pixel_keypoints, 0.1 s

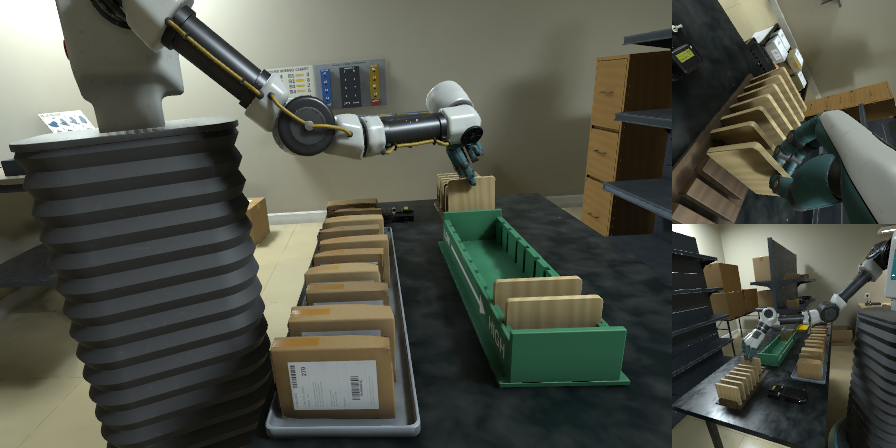R 311 -104 983, 50 82 28, 7 -36 93, 3, tips 15 38 124, 24 56 125, 6 56 125, -10 40 60, -21 40 54. Base. Camera 1093, -9 -95 -31

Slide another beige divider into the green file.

R612341466634414471633411465t502514495i498494498m500493497r500501498l500501499
